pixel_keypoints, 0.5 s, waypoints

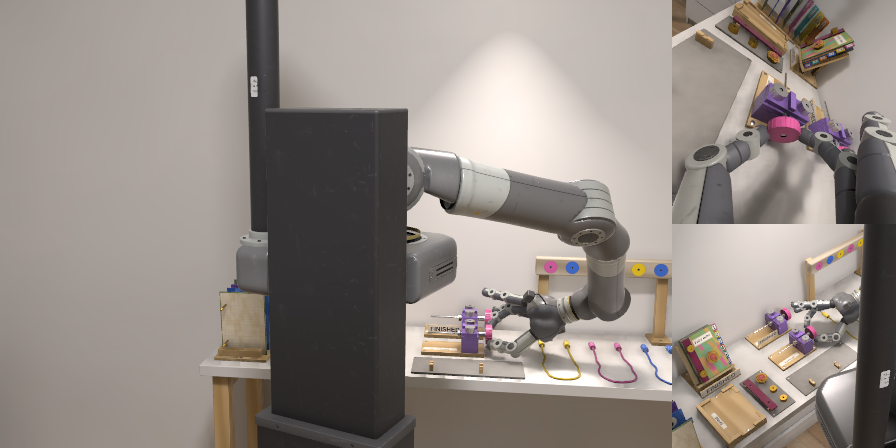R 380 263 1857, -79 36 50, 12 -71 70, 35, tips 0 -31 175, 30 108 171, 0 27 177, -30 95 177. Base. Camera 621, -1 -99 -17

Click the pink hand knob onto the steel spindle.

R705641500658672502658652497t500529489i500500500m500456479r500501500 B500500502
